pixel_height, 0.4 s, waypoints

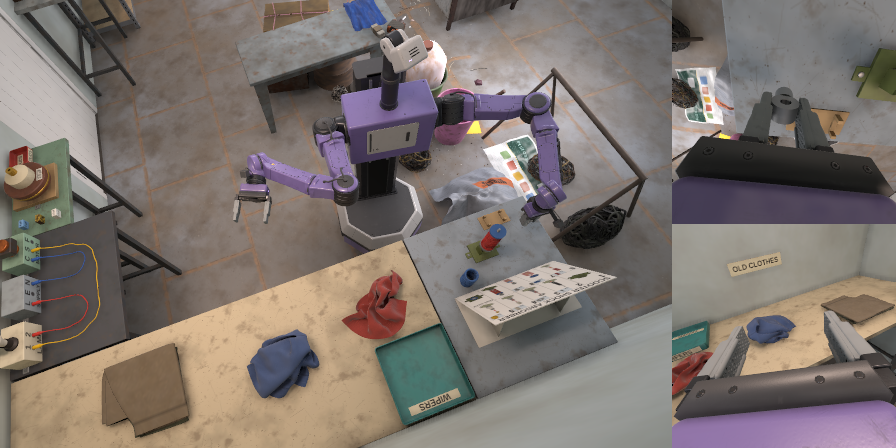R -385 1169 551, -7 10 -99, -100 -4 7, 94. L 641 1399 618, 0 100 0, -96 -1 -28, 31. Base. Camera 1488, -7 91 41, 100 8 0

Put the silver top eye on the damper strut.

R250218319 L517217213500468499469 B500500500
